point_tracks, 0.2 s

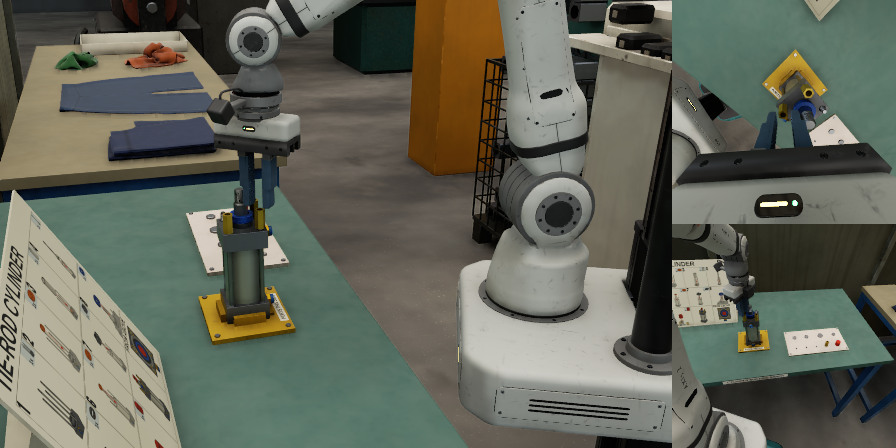R -110 -38 1045, -1 92 38, -94 -15 31, 19. Base. Camera 573, 1 -92 -39
0: (255.5, 113.9, 0.998)
1: (270.3, 198.3, 1.038)
2: (245.5, 194.6, 1.051)
base: (0.000, 0.000, 0.000)

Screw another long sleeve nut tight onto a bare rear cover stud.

0: (255.9, 113.9, 0.999)
1: (271.7, 195.9, 1.048)
2: (244.1, 197.1, 1.041)
